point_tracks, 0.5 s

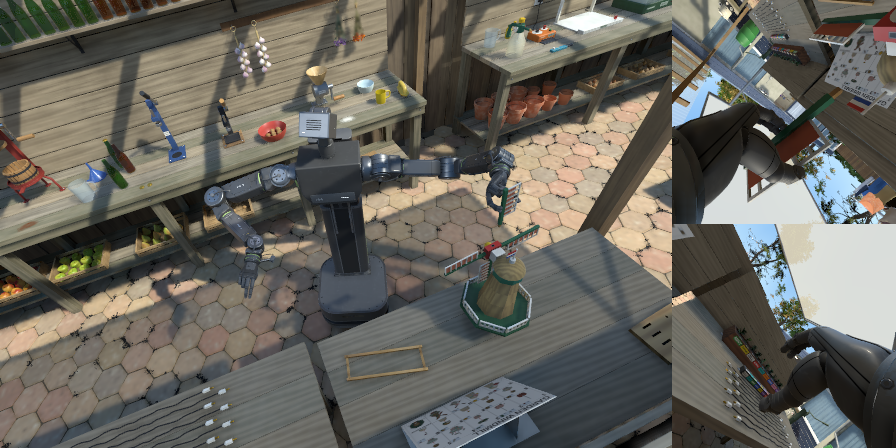R -336 268 1326, -15 99 3, 11 4 -99, 67, tips 13 -1 105, 20 79 105, 5 79 105, -9 34 55, -18 33 50. L 547 -63 1084, 33 68 -66, 91 -40 4, 51, tips 13 -8 105, 20 -71 105, 6 -72 105, -9 -36 47, -18 -35 43. Base. Camera 1408, -14 -67 -73
0: (253.0, 261.4, 1.323)
1: (250.1, 289.2, 1.370)
2: (246.8, 294.7, 1.283)
3: (0.013, -0.001, 0.105)
4: (0.020, 0.079, 0.105)
5: (0.005, 0.079, 0.105)
6: (-0.009, 0.034, 0.055)
7: (-0.018, 0.033, 0.050)
10: (483.9, 180.6, 1.163)
11: (517.2, 198.6, 1.085)
12: (497.3, 207.6, 1.082)
13: (0.013, -0.008, 0.105)
14: (0.020, -0.071, 0.105)
15: (0.006, -0.072, 0.105)
16: (-0.009, -0.036, 0.047)
17: (-0.018, -0.035, 0.043)
base: (0.000, 0.000, 0.000)

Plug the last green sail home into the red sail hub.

0: (252.3, 262.6, 1.323)
1: (249.6, 290.3, 1.370)
2: (246.3, 295.9, 1.283)
5: (0.006, 0.079, 0.105)
10: (483.3, 181.6, 1.160)
11: (514.6, 200.7, 1.082)
12: (498.9, 207.8, 1.080)
13: (0.014, -0.029, 0.102)
14: (0.019, -0.058, 0.104)
15: (0.006, -0.062, 0.104)
16: (-0.009, -0.035, 0.047)
base: (0.001, -0.001, -0.001)
